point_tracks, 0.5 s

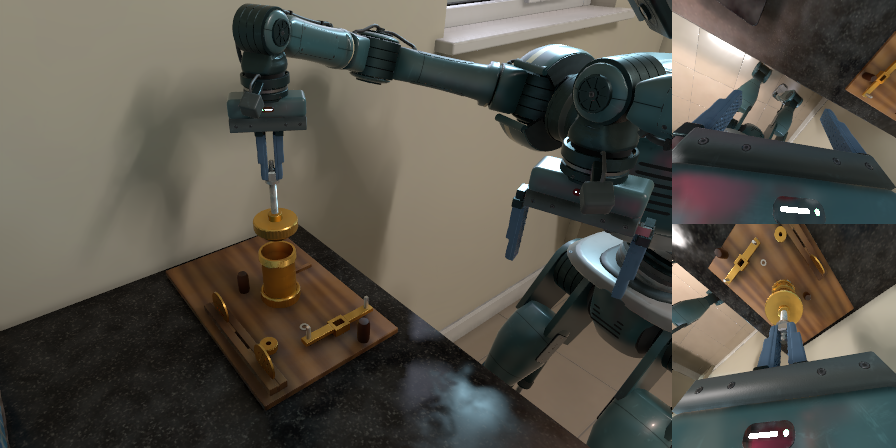R -101 -84 748, -1 85 53, -99 6 -12, 10. L 269 50 560, 0 85 52, -79 -32 52, 110. Base. Camera 586, -1 -85 -52
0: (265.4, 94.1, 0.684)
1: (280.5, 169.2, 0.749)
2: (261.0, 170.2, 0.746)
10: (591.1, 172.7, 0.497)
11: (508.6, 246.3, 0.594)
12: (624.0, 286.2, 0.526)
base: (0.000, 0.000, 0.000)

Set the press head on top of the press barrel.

0: (266.5, 105.8, 0.692)
1: (277.9, 178.8, 0.758)
2: (265.4, 180.4, 0.753)
10: (591.1, 172.5, 0.497)
11: (508.5, 246.1, 0.594)
12: (623.9, 286.0, 0.526)
